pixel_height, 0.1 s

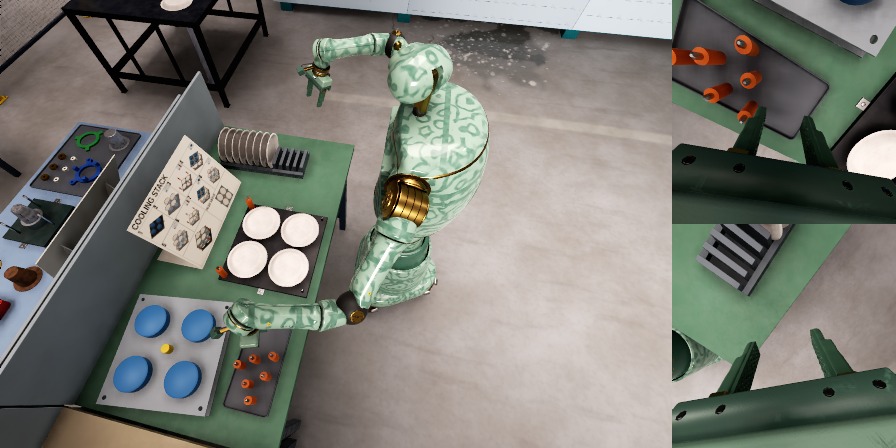R -110 907 1111, -26 96 -6, -61 -11 79, 63. L -266 1000 179, -9 100 -2, -9 1 100, 43. Base. Camera 1127, -2 87 49, 100 2 0

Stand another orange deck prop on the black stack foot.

R313098219500500500500 L263345112501504492500 B500500500
